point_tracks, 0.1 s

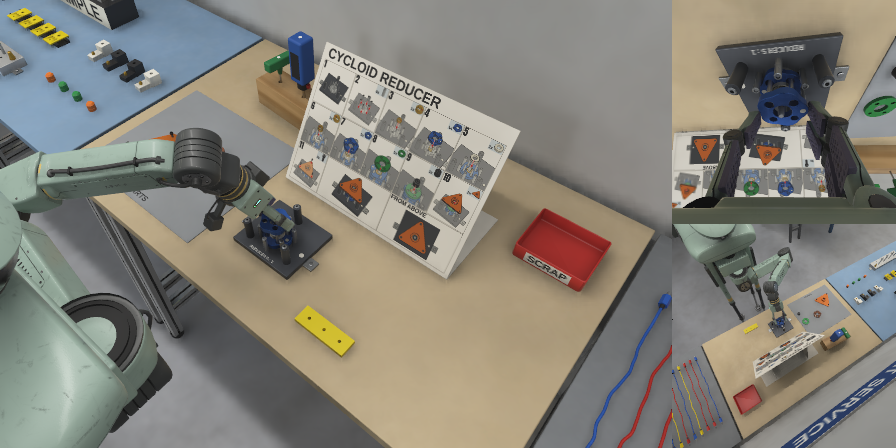R -116 -19 991, 35 31 88, -69 -55 47, 57. Base. Camera 831, -2 -64 -77
0: (240.8, 189.0, 0.885)
1: (286.6, 223.9, 0.972)
2: (260.9, 201.8, 1.009)
base: (0.000, 0.000, 0.000)

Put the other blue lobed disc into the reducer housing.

0: (241.2, 190.7, 0.889)
1: (285.2, 224.0, 0.978)
2: (262.6, 204.5, 1.010)
